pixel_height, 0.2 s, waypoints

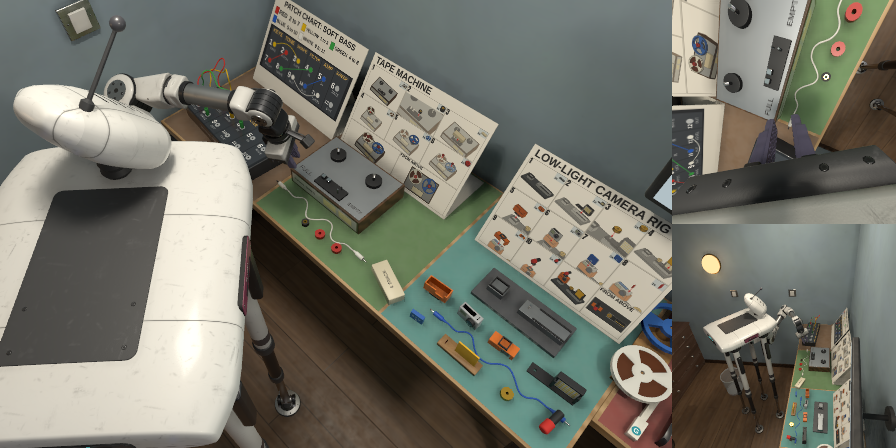R -122 941 876, 19 96 21, -26 25 -93, 21. Base. Camera 1129, -1 82 58, 100 1 0

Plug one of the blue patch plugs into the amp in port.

R312170182500512513500 B500500500
